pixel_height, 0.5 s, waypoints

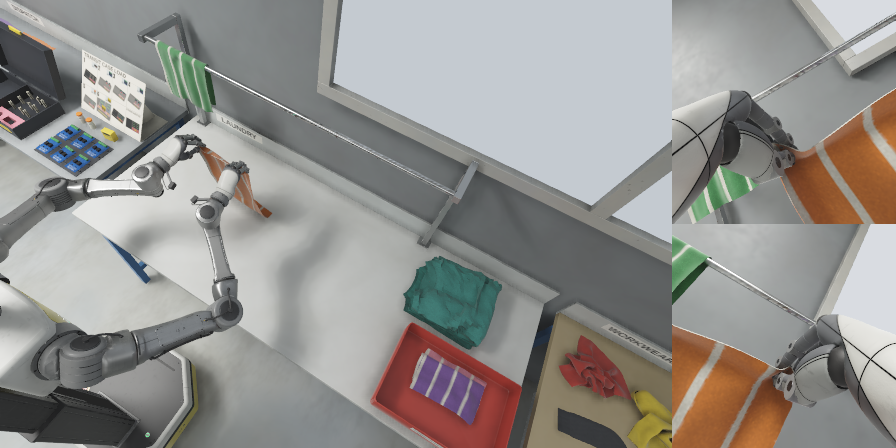R -247 1085 905, 32 49 81, 25 -87 42, 0, tips 19 53 131, 26 61 136, 5 58 134, -11 53 132. L -414 1085 1005, 56 49 67, -25 87 -42, 0, tips 19 -51 132, 26 -59 136, 6 -57 135, -11 -52 131. Base. Camera 1461, 9 84 53, 99 -11 0

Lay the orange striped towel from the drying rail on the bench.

R219213254473500516500t504530481i495474488m500490494 L180189254473500517500t504467480i494525487m500512494
